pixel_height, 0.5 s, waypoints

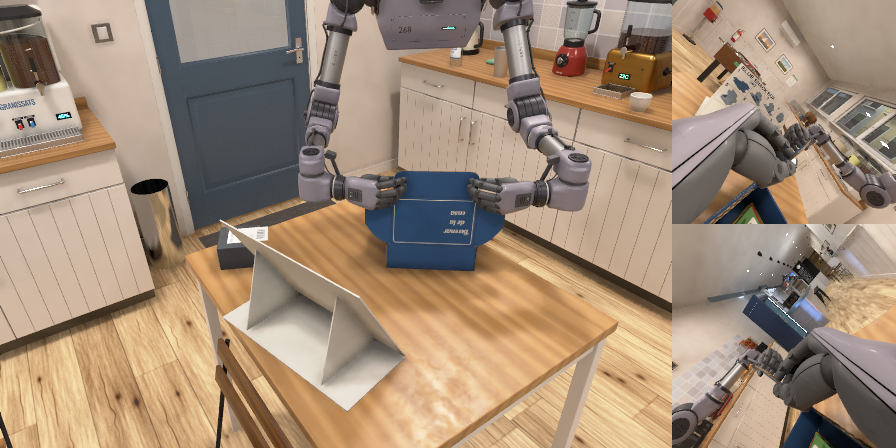R 140 540 1111, 92 4 40, 40 -6 -91, 2, tips 15 39 123, 21 56 125, 5 57 125, -11 52 122, -29 52 109. L 324 539 1086, -76 4 65, 65 6 76, 3, tips 15 -36 124, 21 -53 125, 5 -55 126, -11 -50 121, -29 -50 109. Base. Camera 810, -2 51 86, 100 4 0

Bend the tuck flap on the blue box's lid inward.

R399177268456497507498t504530485i499482492m500490495r501494497l500500500 L473179269456501506497t505465483i499516493m500512494r500503498l500500500 B500500500
